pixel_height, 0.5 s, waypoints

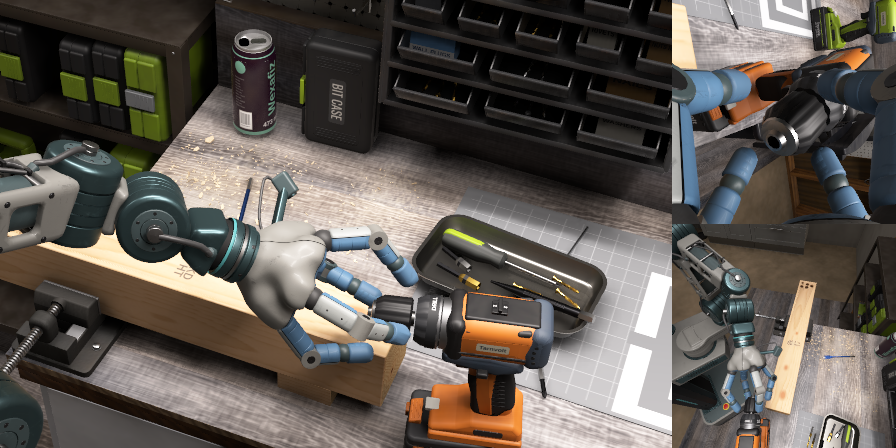R 75 848 788, 86 51 2, 24 -37 -90, 71, tips 0 -45 157, 45 0 158, 0 45 158, -45 0 157. Camera 1062, 2 68 74, 100 -3 0

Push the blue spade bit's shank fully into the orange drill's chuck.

R316262258482471518499t500500500i500500500m500500500r500500500
